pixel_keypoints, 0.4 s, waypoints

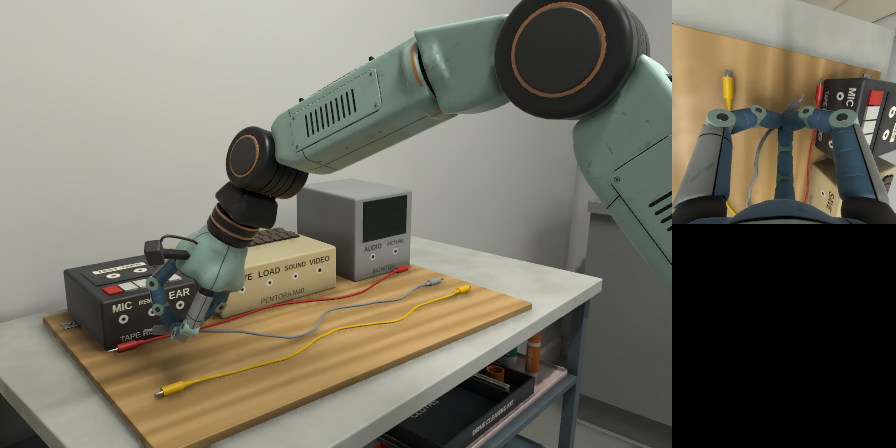R -207 134 749, -51 81 27, -25 -44 86, 2, tips 0 -11 133, 6 3 130, -7 6 134. Base. Camera 1256, 0 -97 -24

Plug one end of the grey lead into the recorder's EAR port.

R374554474338657513344645508t500505497i497499498m509493493 B500500500
